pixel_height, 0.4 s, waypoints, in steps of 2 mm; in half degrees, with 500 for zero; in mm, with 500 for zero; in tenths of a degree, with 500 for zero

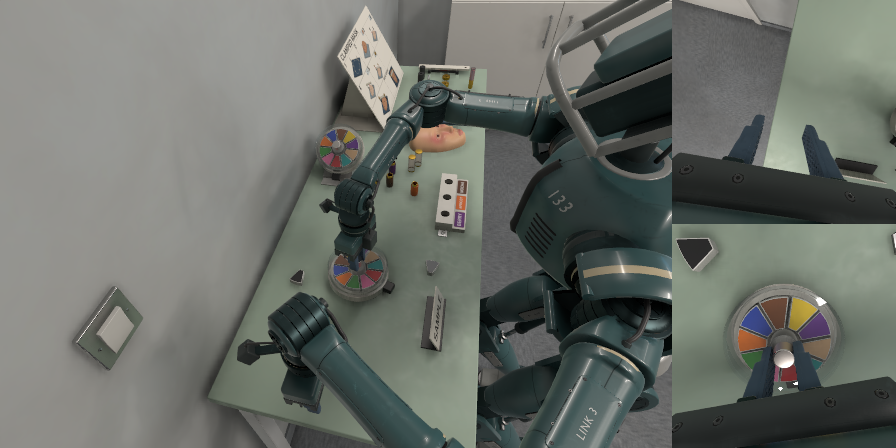R -15 757 583, -1 100 0, 49 0 87, 23. L -84 649 246, 0 100 0, 26 0 97, 47. Base. Camera 1620, -6 73 68, 100 9 0

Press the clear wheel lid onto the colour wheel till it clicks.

R357260432500500500517 L318388485
